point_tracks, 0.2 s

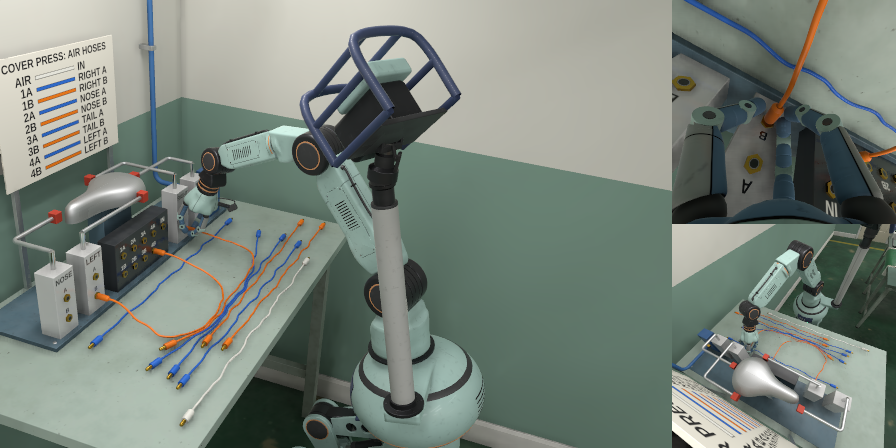R -424 17 1822, -44 75 50, -30 41 -86, 17, tips 0 -32 146, 8 4 147, -8 4 147. Base. Camera 919, 10 -89 -44
0: (202.2, 196.9, 1.762)
1: (191.7, 226.1, 1.838)
2: (185.3, 231.4, 1.806)
3: (0.000, -0.032, 0.146)
4: (0.008, 0.004, 0.147)
5: (-0.008, 0.004, 0.147)
base: (0.000, 0.000, 0.000)

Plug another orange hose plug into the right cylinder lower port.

0: (204.4, 197.4, 1.762)
1: (191.4, 227.6, 1.830)
2: (188.1, 230.5, 1.812)
3: (0.000, -0.029, 0.147)
4: (0.004, 0.002, 0.147)
5: (-0.003, 0.002, 0.147)
